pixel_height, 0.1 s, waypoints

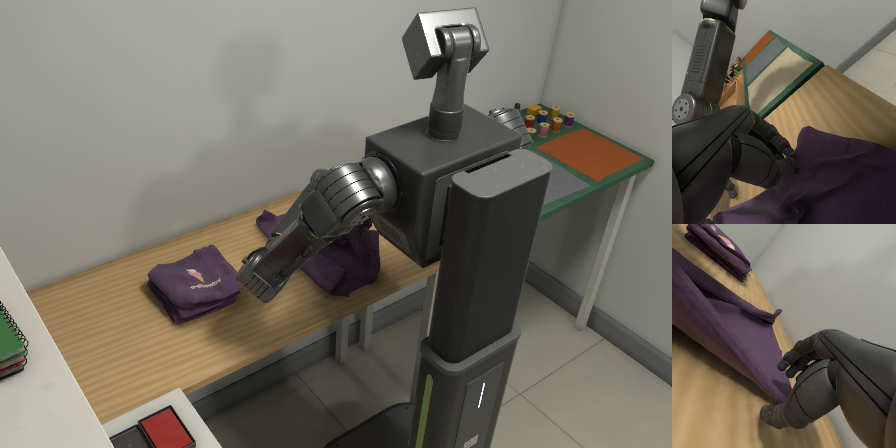R 27 1154 1664, -39 92 -6, -91 -39 -14, 41, tips 12 12 105, 18 66 105, 3 66 105, -10 66 102, -23 68 92. L 106 1087 1468, 5 100 4, -77 6 -63, 0, tips 13 -38 102, 17 -49 106, 4 -45 104, -11 -42 102, -23 -44 92. Base. Camera 1181, 2 59 81, 100 -3 0

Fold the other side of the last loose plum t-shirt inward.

R326210024500487503503t500498500i500502500m500502500r500503500l500502500 L362227094500499500500t502487494i500513495m500502499r500500500l500499500 B501500500
